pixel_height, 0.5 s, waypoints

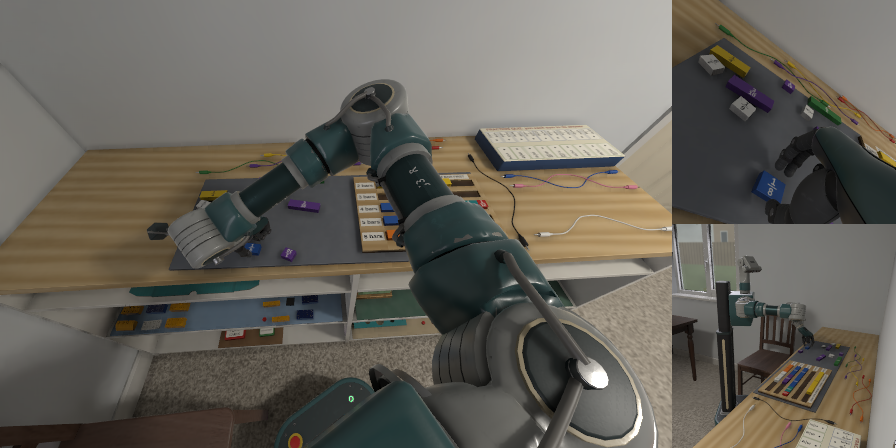R -206 504 328, 1 100 4, 12 -4 99, 33, tips 15 23 124, 24 71 125, 7 71 125, -10 40 66, -21 39 60. Base. Head -32 52. Camera 543, 0 79 61, 100 0 0

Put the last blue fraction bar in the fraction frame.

R252246027500500500488t500506500i500494500m500492500r500500500l500500500 B500500500
